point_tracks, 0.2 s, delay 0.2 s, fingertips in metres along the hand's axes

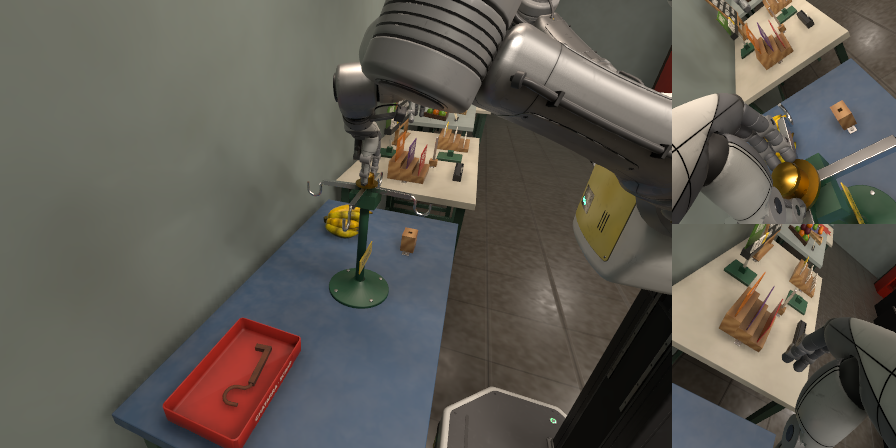R 248 -346 1068, -2 88 48, 44 -42 79, 104, tips 9 -10 133, 26 113 134, 7 112 136, -11 44 71. L 74 -115 792, -3 88 47, -26 44 -86, 36, tips 14 -24 134, 26 -76 135, 7 -77 135, -11 -44 66. Base. Camera 616, 3 -88 -48
0: (418.5, 73.0, 1.010)
1: (407.9, 117.5, 1.019)
2: (417.8, 111.1, 1.117)
3 thumb: (0.009, -0.010, 0.133)
4 index: (0.026, 0.113, 0.134)
5 middle: (0.007, 0.112, 0.136)
6 ring: (-0.011, 0.044, 0.071)
10: (370.4, 122.4, 0.736)
11: (364.2, 178.3, 0.768)
12: (368.6, 170.7, 0.816)
13 thumb: (0.014, -0.024, 0.134)
14 index: (0.026, -0.076, 0.135)
15 middle: (0.007, -0.077, 0.135)
16 ring: (-0.011, -0.044, 0.066)
base: (0.000, 0.000, 0.000)

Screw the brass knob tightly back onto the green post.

0: (418.6, 73.0, 1.011)
1: (408.0, 117.5, 1.019)
2: (417.9, 111.1, 1.117)
6 ring: (-0.011, 0.043, 0.071)
10: (371.4, 122.0, 0.735)
11: (371.4, 178.2, 0.768)
12: (363.0, 170.1, 0.816)
13 thumb: (0.014, -0.025, 0.134)
16 ring: (-0.011, -0.044, 0.070)
